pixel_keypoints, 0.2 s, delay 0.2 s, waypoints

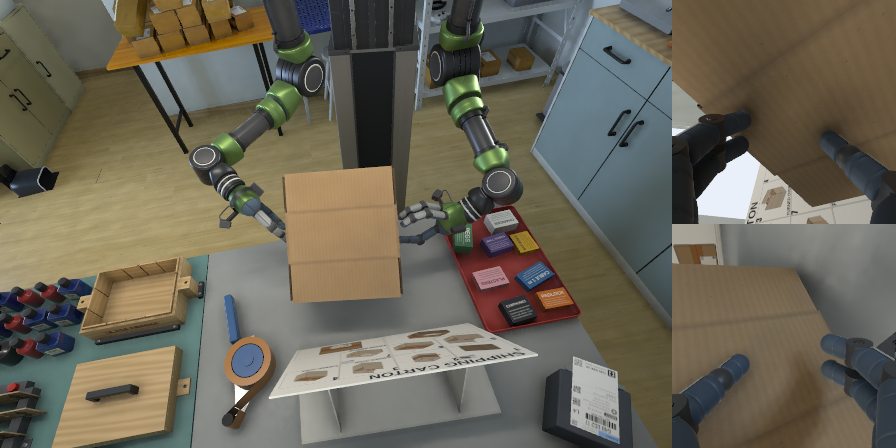R -133 22 833, 65 64 40, -32 -25 91, 58, tips 0 -37 146, 12 37 147, -12 38 146. L 157 13 782, -97 23 -11, 6 63 77, 56, tips 0 38 145, 12 -34 146, -12 -36 147. Base. Camera 1611, -11 -60 -79

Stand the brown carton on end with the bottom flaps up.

R416469492458523488451510501t500488501i500500500m500500500 L621482486569511513576503483t500500501i500495502m500500500 B501500500
